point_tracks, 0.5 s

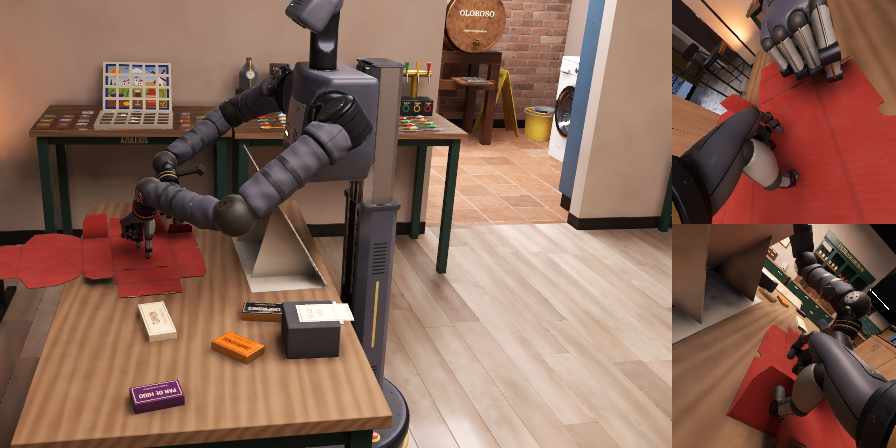R -442 9 2062, 8 100 -2, 33 -5 -94, 30, tips 16 16 107, 16 78 108, 6 44 75, -10 40 66, -21 39 60. L -519 67 1973, -5 94 34, 56 31 -77, 43, tips 12 -9 123, 15 -90 124, 6 -44 74, -10 -40 66, -21 -39 59. Base. Camera 790, 5 -94 -35
0: (175.3, 183.8, 2.065)
1: (177.6, 226.5, 2.086)
2: (179.8, 225.7, 2.039)
3: (0.016, 0.016, 0.107)
4: (0.016, 0.078, 0.108)
5: (0.006, 0.044, 0.075)
6: (-0.010, 0.040, 0.066)
7: (-0.021, 0.039, 0.060)
10: (141.3, 205.9, 1.932)
11: (147.1, 251.9, 1.949)
12: (138.9, 244.0, 1.997)
13: (0.012, -0.009, 0.123)
14: (0.015, -0.090, 0.124)
15: (0.006, -0.044, 0.074)
16: (-0.010, -0.040, 0.066)
17: (-0.021, -0.039, 0.059)
base: (0.000, 0.000, 0.000)

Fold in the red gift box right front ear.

0: (175.9, 194.7, 2.054)
1: (177.6, 236.3, 2.087)
2: (179.9, 237.8, 2.041)
3: (0.015, 0.017, 0.107)
4: (0.015, 0.078, 0.108)
7: (-0.021, 0.040, 0.060)
10: (141.7, 210.9, 1.934)
11: (147.6, 256.6, 1.952)
12: (139.6, 248.9, 1.999)
13: (0.013, -0.010, 0.123)
14: (0.015, -0.089, 0.124)
